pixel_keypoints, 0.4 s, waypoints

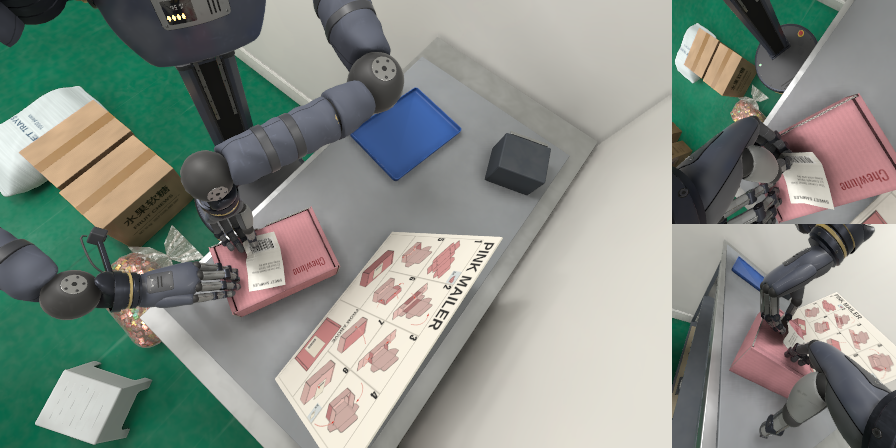R -262 121 670, 22 33 92, 93 -35 -10, 96, tips 15 -12 123, 21 106 124, 4 106 125, -13 107 122, -28 103 103. L -169 37 673, 27 79 55, 47 39 -79, 0, tips 16 -45 123, 21 -54 125, 4 -52 124, -12 -50 121, -27 -51 109. Camera 1617, 7 -34 -94

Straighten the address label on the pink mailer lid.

R333570509346601507397574511t500500500i500500500m500493502l500501499 L390453504418530500415521507t505489495i499510496m501502499r500500500l500500500
